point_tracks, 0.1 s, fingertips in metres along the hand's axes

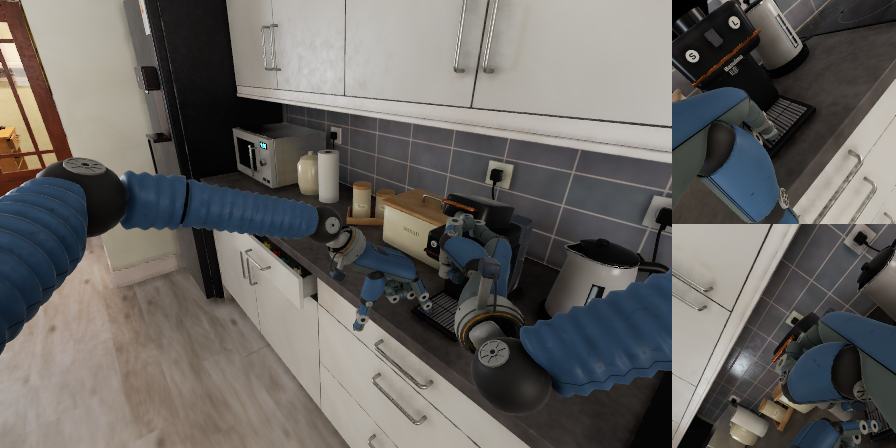R 183 18 653, -51 -37 78, 86 -22 46, 0, tips 53 128 142, 35 173 196, 9 64 103, -18 60 95. L 146 229 838, 11 88 45, -97 20 -15, 111, tips 27 18 196, 27 -169 197, 11 -70 120, -19 -65 106. Camera 593, 0 -90 -43
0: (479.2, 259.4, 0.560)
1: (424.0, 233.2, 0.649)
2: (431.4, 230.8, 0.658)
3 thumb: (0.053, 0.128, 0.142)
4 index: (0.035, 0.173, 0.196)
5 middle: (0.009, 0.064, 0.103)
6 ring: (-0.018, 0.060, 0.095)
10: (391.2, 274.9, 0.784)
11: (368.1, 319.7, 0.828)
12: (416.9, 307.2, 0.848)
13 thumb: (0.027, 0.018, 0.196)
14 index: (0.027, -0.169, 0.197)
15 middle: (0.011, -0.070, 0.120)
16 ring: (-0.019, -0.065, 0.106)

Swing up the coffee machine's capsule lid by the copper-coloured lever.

0: (481.1, 255.9, 0.560)
1: (425.5, 230.1, 0.649)
2: (432.9, 227.8, 0.658)
3 thumb: (0.053, 0.130, 0.139)
4 index: (0.037, 0.172, 0.196)
10: (391.2, 276.5, 0.785)
11: (367.4, 320.3, 0.828)
12: (412.4, 311.0, 0.849)
13 thumb: (0.027, 0.010, 0.198)
14 index: (0.027, -0.157, 0.200)
15 middle: (0.010, -0.070, 0.120)
